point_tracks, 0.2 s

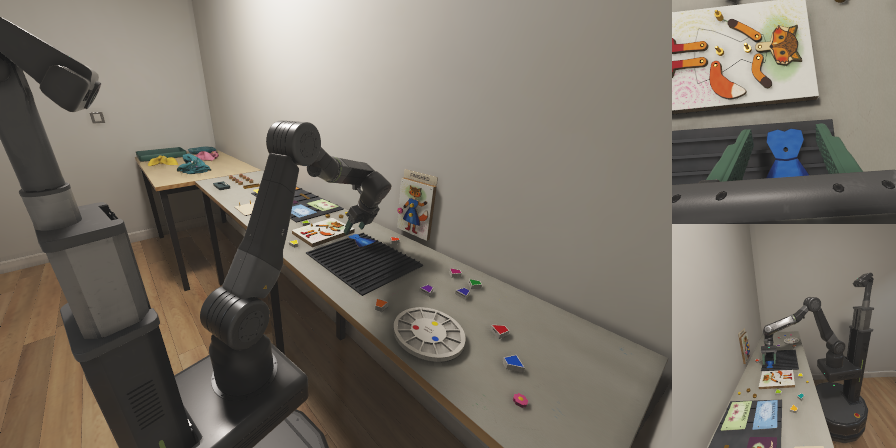R 70 17 1172, -30 63 72, 80 -25 55, 66. Base. Camera 1342, -1 -91 -40
0: (364.7, 206.7, 1.086)
1: (344.6, 230.3, 1.149)
2: (361.6, 224.6, 1.196)
base: (0.000, 0.000, 0.000)

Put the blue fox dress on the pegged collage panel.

0: (364.6, 207.1, 1.087)
1: (344.6, 230.8, 1.150)
2: (361.6, 225.0, 1.197)
